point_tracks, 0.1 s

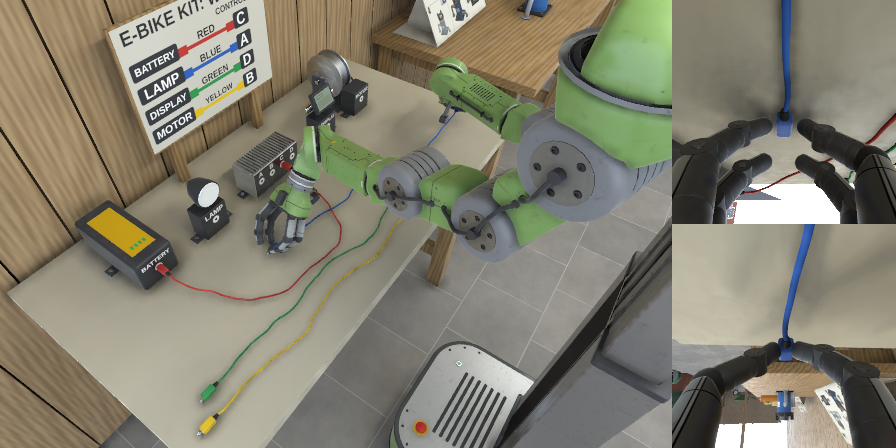R 369 -362 1381, 36 -1 93, -86 -38 33, 7, tips 18 -9 146, 18 14 146, -18 79 143, -18 -78 144. L -147 45 1070, -43 85 30, 71 52 -46, 21, tips 19 19 147, 18 -18 146, -18 -18 147, -18 19 146. Base. Camera 1713, 0 -66 -75
0: (454.2, 90.8, 1.269)
1: (463.6, 102.3, 1.377)
2: (455.0, 99.7, 1.386)
3: (0.018, -0.009, 0.146)
4: (0.018, 0.014, 0.146)
5: (-0.018, 0.079, 0.143)
6: (-0.018, -0.078, 0.144)
10: (292.2, 197.0, 1.035)
11: (276.9, 247.2, 1.061)
12: (265.4, 237.6, 1.080)
13: (0.019, 0.019, 0.147)
14: (0.018, -0.018, 0.146)
15: (-0.018, -0.018, 0.147)
16: (-0.018, 0.019, 0.146)
base: (0.000, 0.000, 0.000)

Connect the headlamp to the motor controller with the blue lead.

0: (454.2, 90.8, 1.269)
1: (462.5, 102.0, 1.378)
2: (456.1, 100.1, 1.384)
3: (0.018, 0.023, 0.125)
4: (0.018, -0.033, 0.112)
6: (-0.018, -0.079, 0.144)
10: (292.2, 197.0, 1.035)
11: (275.7, 246.2, 1.063)
12: (266.7, 238.6, 1.078)
13: (0.019, 0.014, 0.147)
14: (0.018, -0.014, 0.146)
15: (-0.018, -0.013, 0.147)
16: (-0.018, 0.014, 0.146)
